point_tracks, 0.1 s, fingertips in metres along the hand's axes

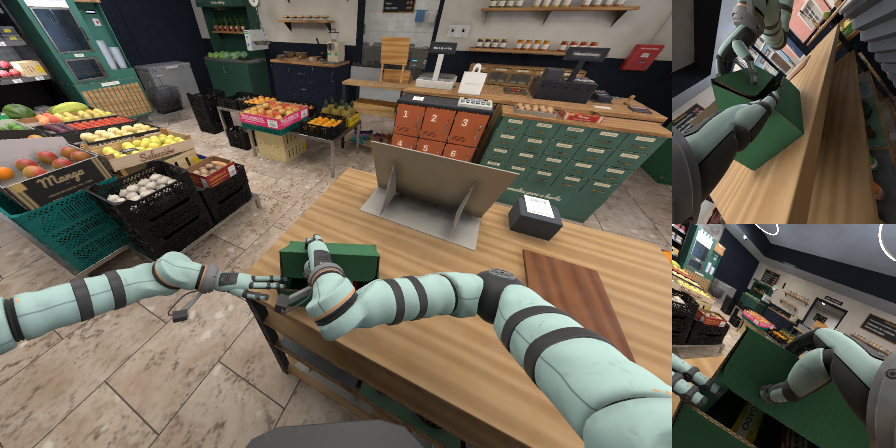R -64 82 521, -33 29 90, 4 -95 32, 48, tips 15 9 105, 18 68 105, 4 70 105. L -194 187 571, 39 64 67, -91 39 15, 25, tips 47 -87 63, 22 -120 82, 4 -130 85. Base. Camera 1418, 1 -74 -67
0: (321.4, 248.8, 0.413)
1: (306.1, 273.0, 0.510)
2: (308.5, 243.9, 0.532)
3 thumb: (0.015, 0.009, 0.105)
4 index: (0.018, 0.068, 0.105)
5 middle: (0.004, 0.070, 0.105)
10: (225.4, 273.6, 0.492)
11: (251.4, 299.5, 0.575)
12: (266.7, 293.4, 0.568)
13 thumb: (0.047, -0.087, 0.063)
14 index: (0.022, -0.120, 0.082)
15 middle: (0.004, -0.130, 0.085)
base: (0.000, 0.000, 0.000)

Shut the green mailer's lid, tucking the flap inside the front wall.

0: (321.6, 248.6, 0.414)
1: (306.7, 269.4, 0.514)
2: (308.5, 246.9, 0.530)
3 thumb: (0.014, 0.016, 0.104)
4 index: (0.017, 0.066, 0.105)
5 middle: (0.004, 0.068, 0.105)
10: (220.3, 272.4, 0.489)
11: (247.3, 298.5, 0.572)
12: (262.2, 292.5, 0.566)
14 index: (0.022, -0.119, 0.083)
